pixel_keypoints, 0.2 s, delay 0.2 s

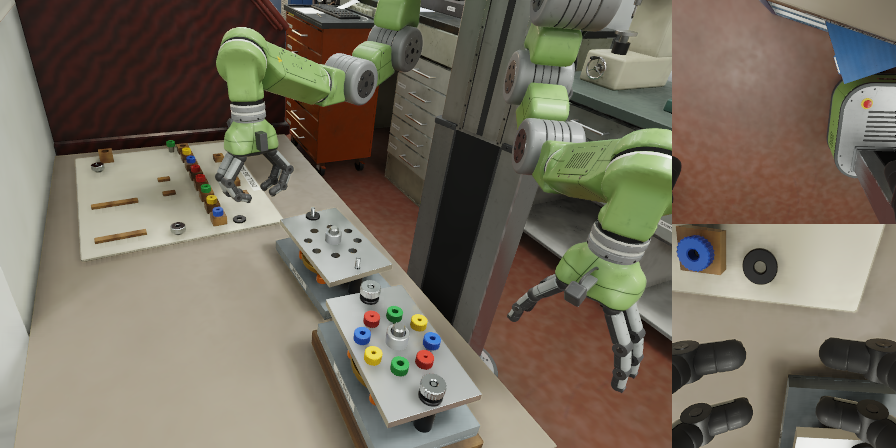R -151 -51 883, 1 90 44, 82 -26 51, 37, tips 19 -27 131, 18 26 131, -18 26 130, -18 -26 130. L 319 157 630, -7 84 54, -64 -45 63, 126, tips 18 74 147, 18 -74 147, -18 -74 147, -18 74 147. Base. Camera 520, 7 -84 -53

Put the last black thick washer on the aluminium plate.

R403380528401477524422460535t500500500m500500500r500500500 L764567500 B500500500
